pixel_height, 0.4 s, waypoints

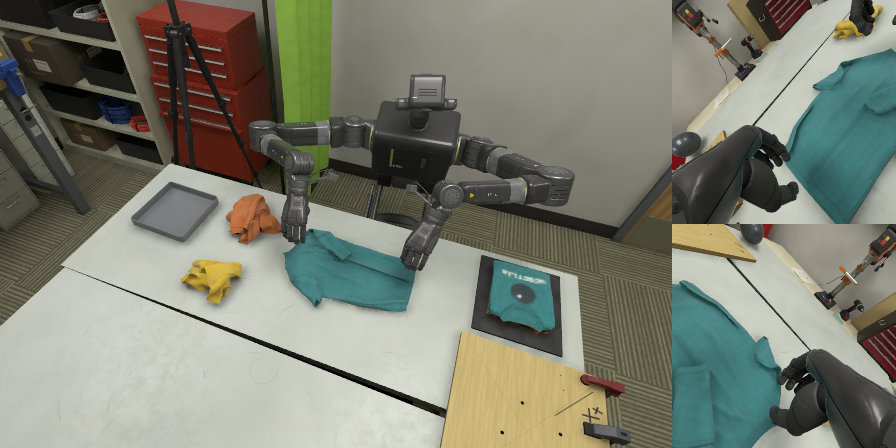R -84 905 800, 0 100 0, -8 0 -100, 31, tips 15 24 124, 21 70 125, 4 70 125, -13 70 122, -27 72 109. L 246 905 712, 0 100 0, 64 0 77, 30, tips 15 -24 124, 21 -69 125, 4 -69 125, -13 -70 122, -28 -72 109. Base. Camera 1026, 2 73 68, 100 -2 0

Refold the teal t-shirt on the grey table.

R315235094512547494499t500500500i500500500m500501500r500500501l500501500 L410257121500500500501t500500500i500500500m500500500r500500500l500500500 B500500500
